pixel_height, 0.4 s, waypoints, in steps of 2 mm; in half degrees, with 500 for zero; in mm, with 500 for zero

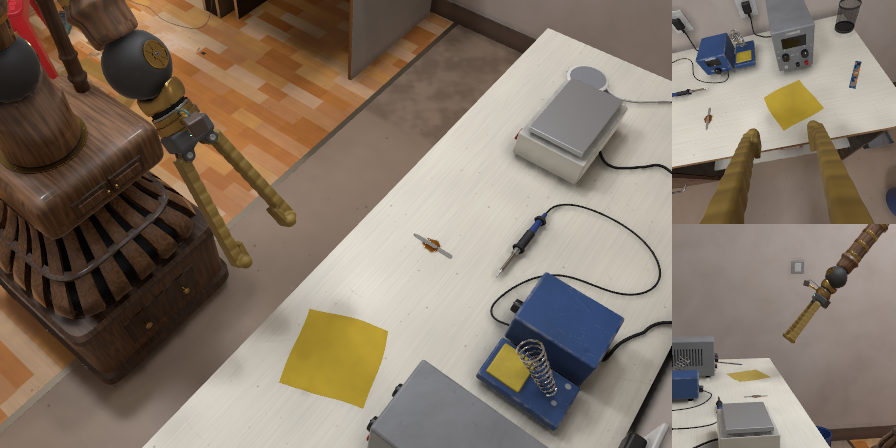R -115 805 559, 50 78 -37, -65 6 -76, 80. Camera 1778, 0 81 59, 100 -1 0

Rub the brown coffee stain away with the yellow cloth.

R317312441476530488500
